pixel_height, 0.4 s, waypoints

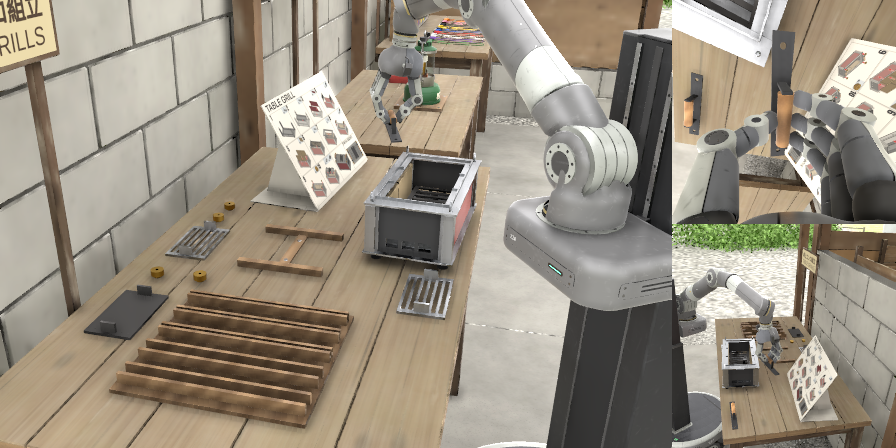R 150 498 1790, -12 99 0, -99 -12 -4, 13, tips 0 -19 175, 30 18 178, 0 17 178, -30 17 178. Base. Camera 724, 0 41 91, 100 -1 0

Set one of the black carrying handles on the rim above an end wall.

R407109245500448500487t500526488i500486494m500484494r500483494 B500500500
